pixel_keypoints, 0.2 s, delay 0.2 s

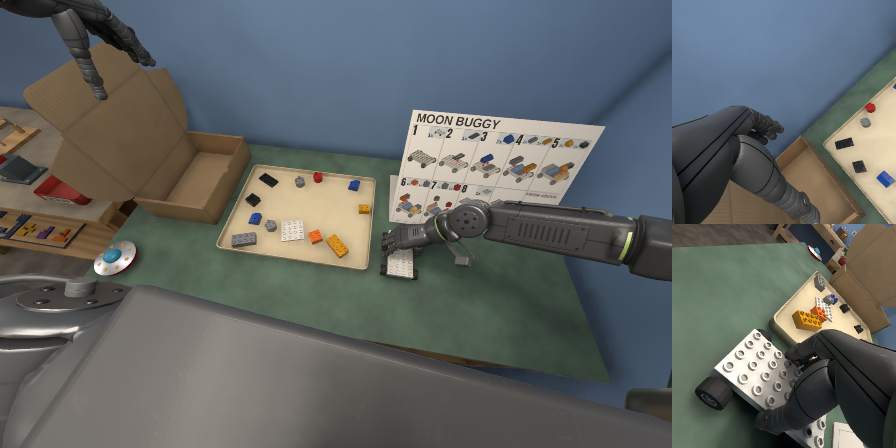R 171 80 595, -1 52 86, -99 -10 6, 60, tips 13 5 105, 18 79 107, 3 75 106, -11 75 102, -23 77 91. L -314 -222 333, 0 52 85, -23 83 -51, 81, tips 13 10 103, 18 -89 104, 3 -90 105, -11 -90 102, -24 -88 86. Camera 578, 0 -52 -86

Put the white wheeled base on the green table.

R577510501575546502551542501t498523498i500495501m501488499r501495500l500499500 L196112499269298515307257486i496500500m501551465r501556469l506550489
